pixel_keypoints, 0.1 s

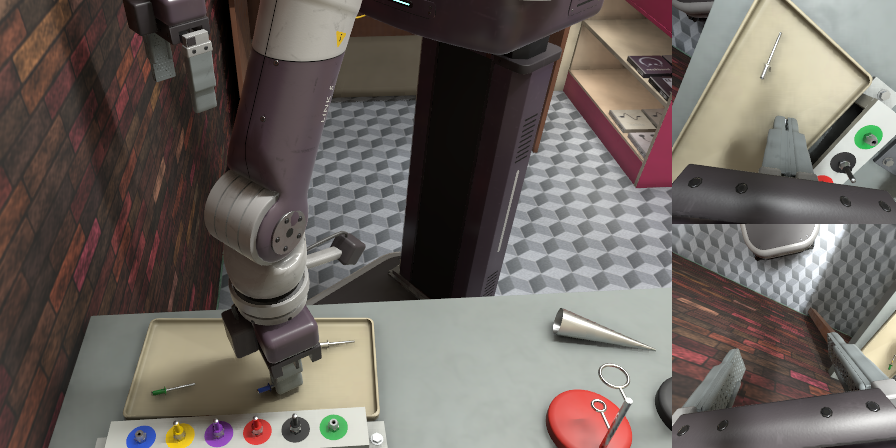R -192 -175 740, 0 76 65, 64 50 -59, 94. L -52 158 615, 4 74 67, 45 59 -67, 1. Camera 542, 0 -76 -65

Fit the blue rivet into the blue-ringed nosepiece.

R329147500326267500370316500 L435610499450733501446713497
